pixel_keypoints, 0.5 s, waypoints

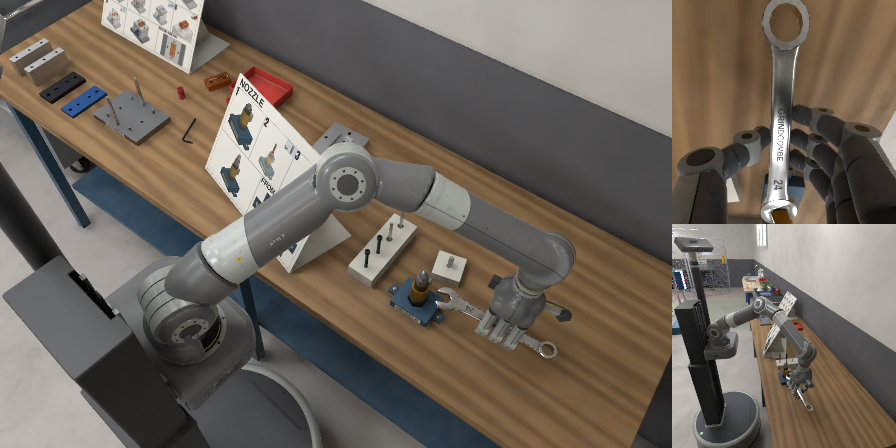R 357 222 1277, -9 58 81, -50 68 -54, 19, tips 0 -26 175, 30 15 177, 0 16 178, -30 16 178. Base. Camera 1237, 1 -58 -81

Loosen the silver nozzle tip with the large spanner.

R657634425645670425636678435t500526489i500486494m500486495r500486495 B500500500
